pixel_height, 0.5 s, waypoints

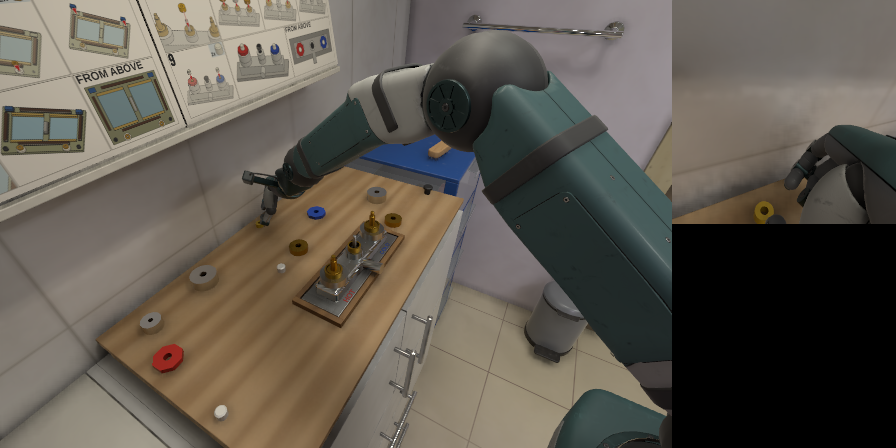R -177 466 646, -43 90 -6, -13 0 99, 16, tips 17 25 106, 17 69 107, 7 44 74. Base. Camera 553, -1 61 80, 100 2 0

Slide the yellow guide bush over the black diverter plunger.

R257225056500499500501t500500500i500500500m500500499 B500500500
